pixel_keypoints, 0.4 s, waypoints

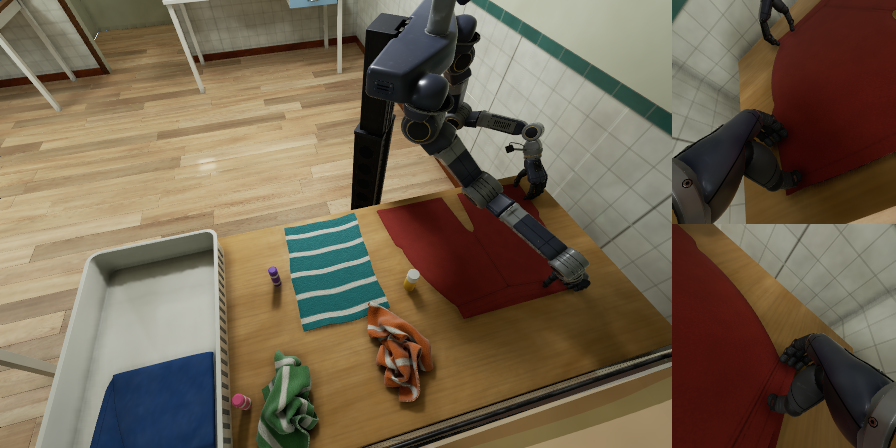R 728 192 990, 1 59 80, 97 -21 15, 54, tips 15 11 124, 21 79 125, 4 81 125, -12 80 122, -28 82 110. L 766 -137 1232, 1 60 80, -25 -77 58, 56, tips 15 -10 124, 21 -82 125, 4 -81 125, -12 -80 122, -28 -78 109. Base. Camera 1733, -1 -59 -80

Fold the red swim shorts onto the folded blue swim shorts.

R737561503706590504722583502t500507500i500494500m500492500r500492500l500493500 L698419500679444497688459503t500494500i500507500m500507500r500508500l500509500 B500500500
